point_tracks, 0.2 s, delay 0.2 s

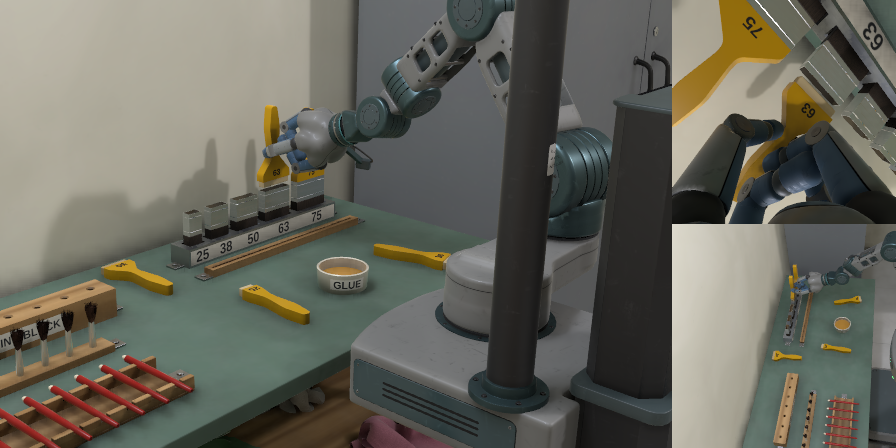R -107 -137 1770, -71 15 68, -64 24 -73, 11, tips 0 -14 158, -15 0 128, 0 16 160, 23 0 97. Base. Camera 615, 2 -95 -33
0: (322.8, 134.8, 1.688)
1: (282.5, 147.4, 1.781)
2: (271.1, 150.3, 1.759)
3: (0.000, -0.014, 0.158)
4: (-0.015, 0.000, 0.128)
5: (0.000, 0.016, 0.160)
6: (0.023, 0.000, 0.097)
base: (0.000, 0.000, 0.000)

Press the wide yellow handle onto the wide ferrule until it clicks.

0: (326.0, 136.4, 1.697)
1: (281.6, 149.2, 1.782)
2: (274.5, 151.0, 1.767)
3: (0.000, -0.004, 0.153)
4: (-0.018, 0.000, 0.125)
5: (0.000, 0.000, 0.152)
6: (0.024, 0.000, 0.098)
